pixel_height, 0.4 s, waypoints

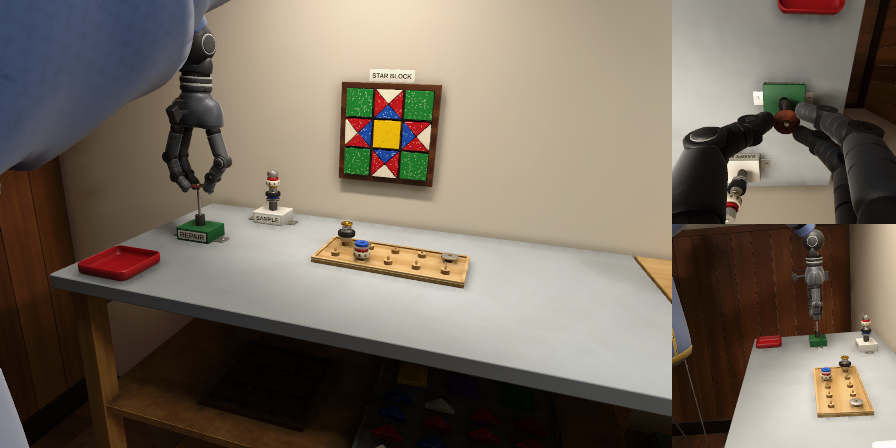R -274 210 901, -3 100 1, -94 -3 35, 22, tips 0 -23 177, 15 22 178, -15 22 179. Camera 331, 1 31 95, 100 -3 0

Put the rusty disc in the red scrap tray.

R190160167500501500485t500507497i500495499m500493498
